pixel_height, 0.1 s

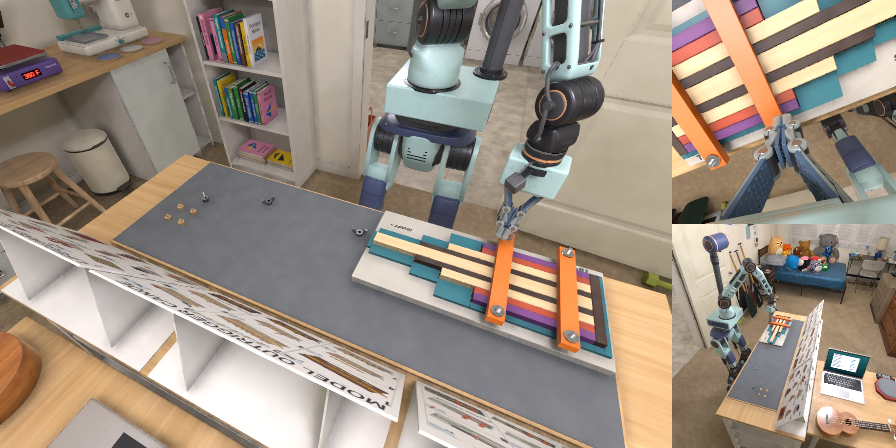R 353 506 488, 0 100 0, -84 0 54, 0. Base. Camera 610, -1 71 71, 100 1 0

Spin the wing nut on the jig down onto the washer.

R500218104500499500500 B500500500
